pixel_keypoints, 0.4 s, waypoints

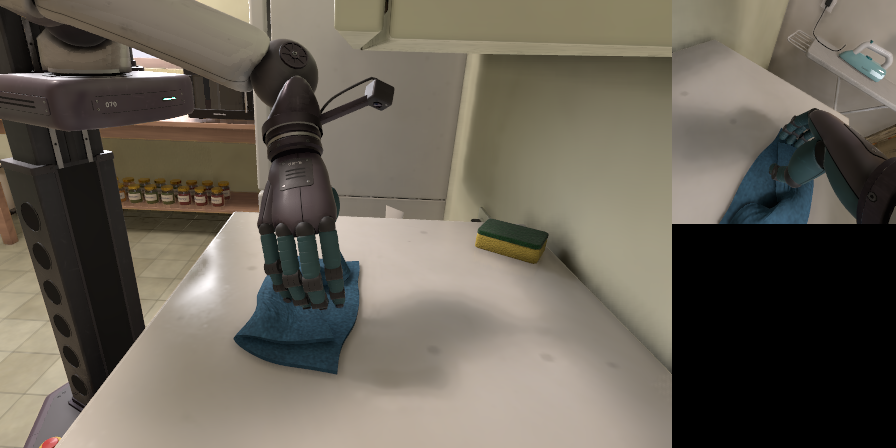R -4 60 432, 19 90 39, 0 40 -92, 42, tips 15 18 125, 21 75 126, 4 75 125, -12 76 122, -28 78 109. Camera 1135, 3 -92 -39

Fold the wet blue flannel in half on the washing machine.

R476432519498572502494612510t500500500i500501500m500500500r500499500l500500500
